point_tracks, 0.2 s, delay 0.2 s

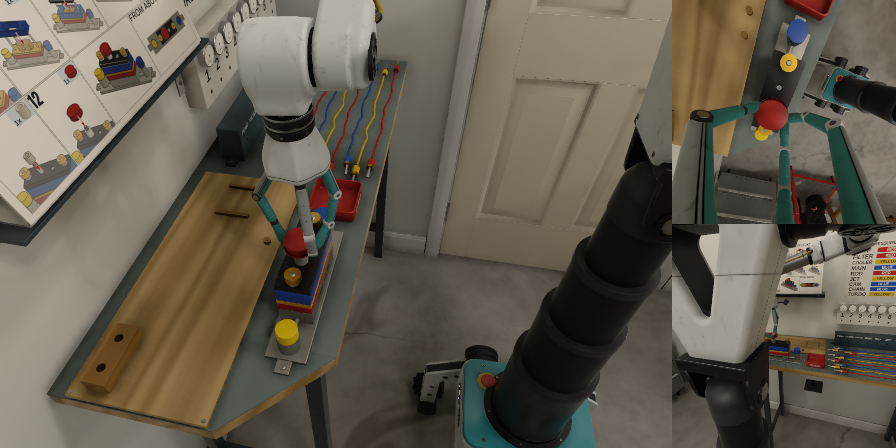R -36 30 701, 8 70 71, 92 21 -32, 27, tips 0 -45 201, 6 5 200, -6 5 201. Base. Camera 663, -3 -69 -72
0: (299.4, 181.2, 0.617)
1: (296.1, 239.6, 0.709)
2: (325.1, 246.9, 0.694)
3: (0.000, -0.045, 0.201)
4: (0.006, 0.005, 0.200)
5: (-0.006, 0.005, 0.201)
base: (0.000, 0.000, 0.000)

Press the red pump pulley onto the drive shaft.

0: (299.7, 186.8, 0.624)
1: (300.7, 245.0, 0.714)
2: (320.4, 250.1, 0.703)
3: (0.000, -0.020, 0.197)
4: (0.001, -0.016, 0.194)
5: (-0.002, -0.016, 0.195)
